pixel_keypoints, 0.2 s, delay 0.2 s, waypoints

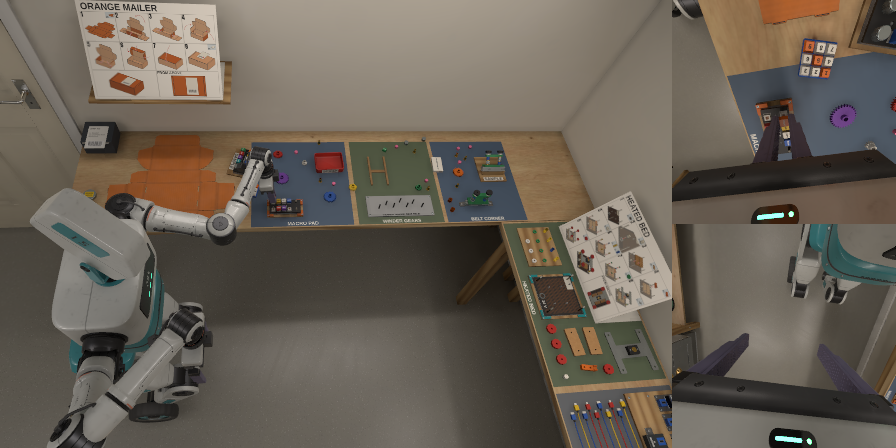R -373 365 1293, -10 50 86, -10 -86 50, 128. L -248 -105 1821, 5 50 87, -8 -86 50, 17. Base. Camera 2394, 10 -51 -86

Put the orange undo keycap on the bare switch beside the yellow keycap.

R359675500 L431434503436457501436464506 B500500500
